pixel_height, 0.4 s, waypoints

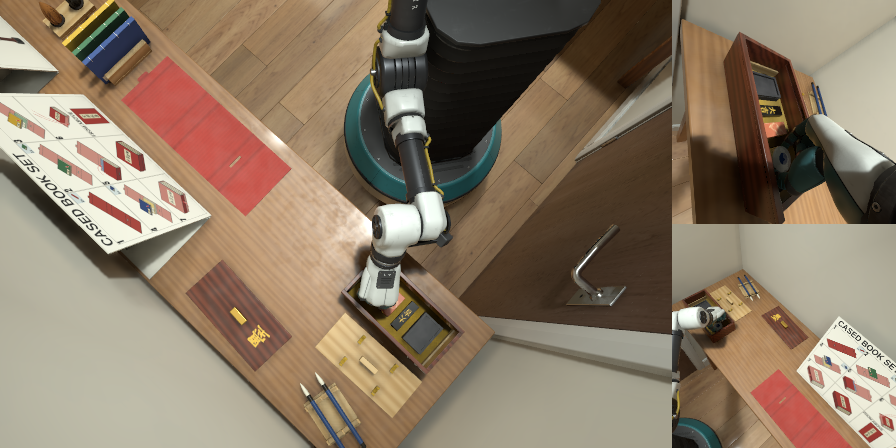R 84 1053 31, -18 98 0, 2 1 -100, 21, tips 15 21 125, 15 71 126, 7 45 62, -10 43 56, -22 41 51. Base. Camera 1084, 0 99 16, 100 0 0

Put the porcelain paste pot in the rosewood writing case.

R376286039500500500510t500493500i500509500m500499505r500498503l500499501 B500500500
